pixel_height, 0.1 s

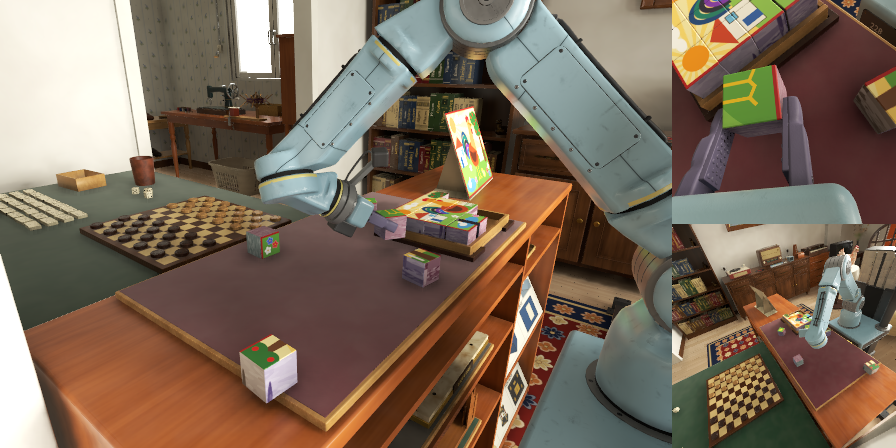R 87 237 646, 81 49 32, 36 0 -93, 39. Base. Camera 309, 0 34 94, 100 0 0

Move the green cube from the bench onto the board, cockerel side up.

R387229062500499498490 B500500500
